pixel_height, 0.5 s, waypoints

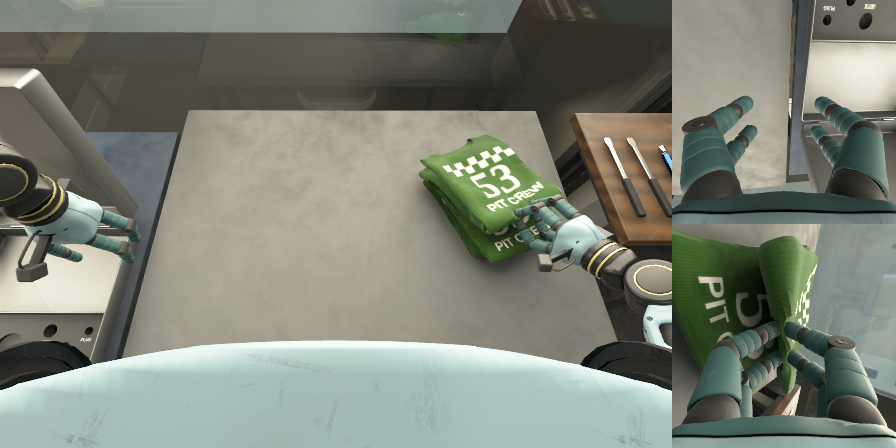R 368 550 290, -35 48 80, -19 -88 44, 0, tips 19 -9 128, 19 6 127, -19 10 129, -19 -7 128. L -376 486 195, -8 100 0, -100 -8 0, 63, tips 19 40 131, 19 -40 131, -19 -40 131, -19 40 131. Base. Head 0 64. Camera 658, 0 90 43, 100 0 0

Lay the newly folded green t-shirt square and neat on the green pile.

R531217110507500503500t500524485i500467474m500463470r500535471 L103245172500500500501t500500500i500500500m500500500r500500500 B500500500
